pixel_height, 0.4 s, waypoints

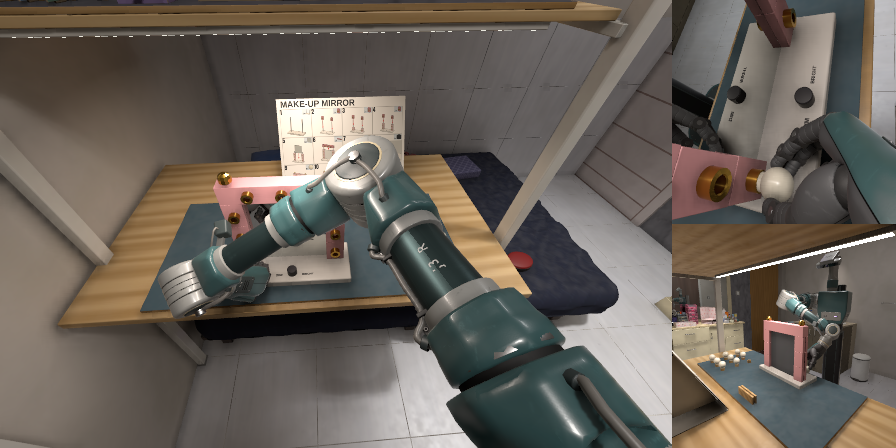R -210 525 390, -39 57 72, 86 50 7, 27, tips 15 24 124, 24 65 126, 6 66 125, -10 43 56, -22 42 51. Base. Head -17 45. Camera 594, 0 70 71, 100 0 0

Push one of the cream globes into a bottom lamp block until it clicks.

R247265067500500500501t500499500i500501500m500501500r500500500l500500500 B500500500
